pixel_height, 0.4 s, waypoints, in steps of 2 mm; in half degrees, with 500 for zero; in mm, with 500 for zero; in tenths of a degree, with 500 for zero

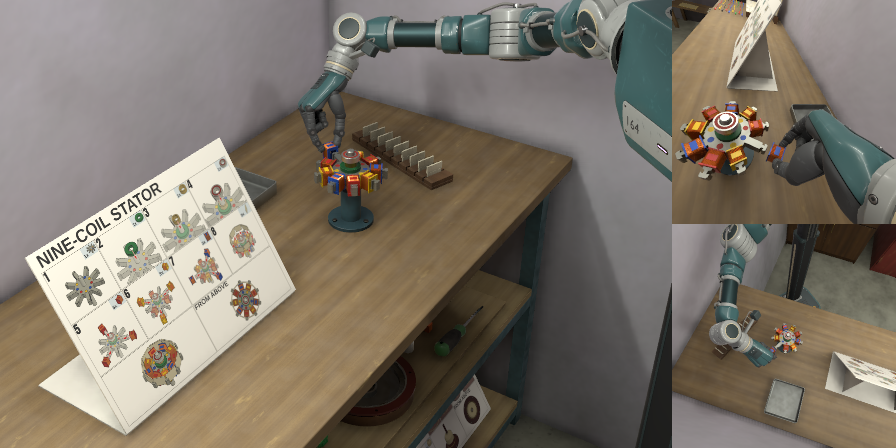R -24 934 1691, 18 93 -32, -89 1 -46, 10, tips 15 30 124, 15 63 126, 7 45 63, -10 43 56, -22 42 51. Base. Camera 1858, -1 55 83, 100 1 0

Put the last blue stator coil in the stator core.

R328143462500503503490t501513496i502487496m500500500r500499500l500500500 B500500500
